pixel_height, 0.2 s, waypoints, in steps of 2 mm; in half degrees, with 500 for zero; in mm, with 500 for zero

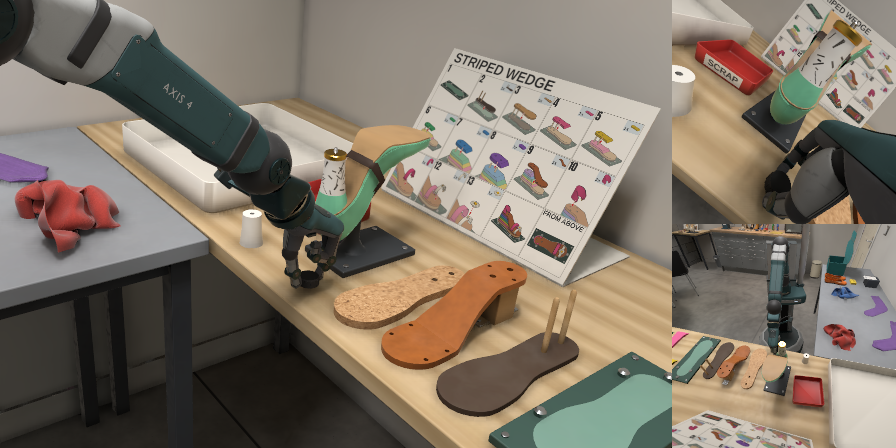R -1 500 859, -7 99 8, 78 0 62, 14, tips 14 27 124, 15 66 125, 6 45 63. Camera 1326, 3 44 90, 100 -8 0

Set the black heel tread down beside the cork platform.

R307282407500500500486t501508498i501492498m500500500
